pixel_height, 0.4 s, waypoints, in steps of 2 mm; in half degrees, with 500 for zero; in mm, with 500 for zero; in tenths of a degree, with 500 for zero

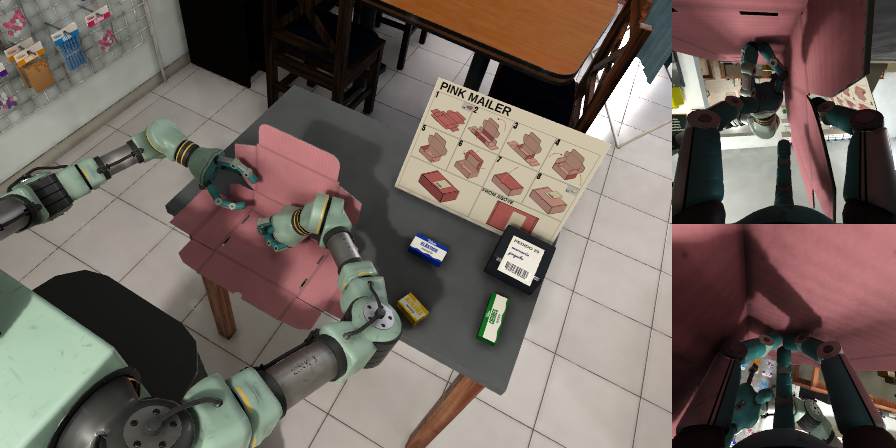R -96 935 670, -55 77 33, -60 -8 -80, 4, tips 0 -12 147, 6 3 145, -10 6 147. L -142 850 736, 89 24 -39, 24 48 85, 66, tips 0 40 147, 36 -21 146, -36 -21 146. Base. Camera 1753, 6 80 60, 100 -7 0

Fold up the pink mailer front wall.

R268237401498500499524t500491504i528501507m501500500 L258179444469487518499t500498499i500500500m500500500 B500500500
